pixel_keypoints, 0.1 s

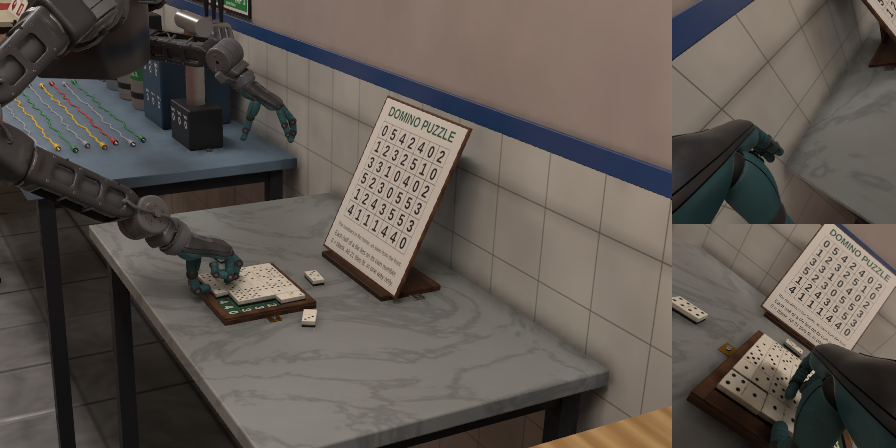R -221 124 1820, 18 90 41, 87 -34 35, 17, tips 17 24 108, 18 67 108, 6 45 63, -11 43 56. L -170 -217 2372, -2 94 34, -100 -4 5, 96, tips 15 12 123, 21 -106 124, 4 -106 125, -13 -107 122. Camera 755, 2 -94 -34

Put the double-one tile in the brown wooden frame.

R370504499375594498395582499t500498500i499504500m500498507r501497507 L431298500
